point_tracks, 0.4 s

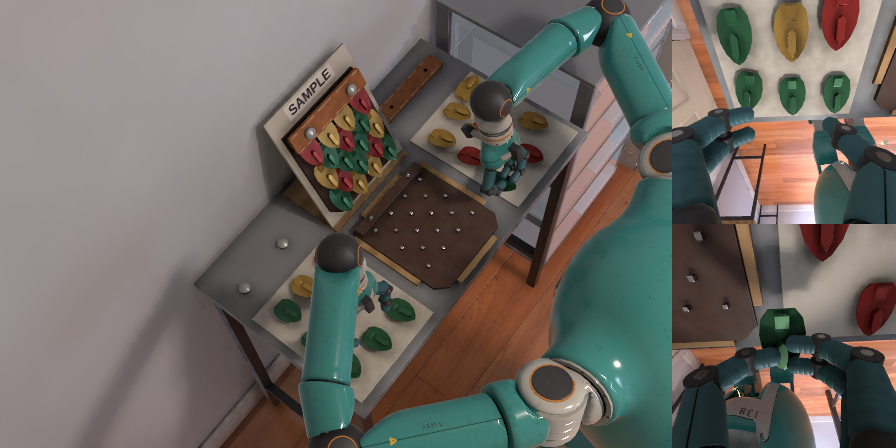R 329 -78 1685, 26 58 77, 64 -71 31, 5, tips 0 -12 128, 12 10 130, -12 10 130. L 52 177 1532, 20 55 81, 71 -65 27, 69, tips 0 49 145, 12 -37 139, -12 -37 139. Base. Camera 1546, -9 -46 -88
0: (497.5, 142.9, 1.592)
1: (501.2, 187.4, 1.681)
2: (508.5, 178.6, 1.689)
3: (0.000, -0.012, 0.128)
4: (0.012, 0.010, 0.130)
5: (-0.012, 0.010, 0.130)
10: (352.0, 290.4, 1.435)
11: (382.2, 306.1, 1.544)
12: (346.7, 340.8, 1.521)
13: (0.000, 0.049, 0.145)
14: (0.012, -0.037, 0.139)
15: (-0.012, -0.037, 0.139)
base: (0.000, 0.000, 0.000)

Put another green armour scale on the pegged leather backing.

0: (482.2, 166.1, 1.578)
1: (487.6, 208.8, 1.668)
2: (493.6, 201.5, 1.674)
3: (0.000, 0.000, 0.120)
4: (0.012, 0.000, 0.124)
5: (-0.012, 0.000, 0.125)
10: (335.3, 320.5, 1.472)
11: (362.9, 344.4, 1.571)
12: (337.7, 364.7, 1.558)
13: (0.000, 0.033, 0.131)
14: (0.012, -0.019, 0.131)
15: (-0.012, -0.019, 0.131)
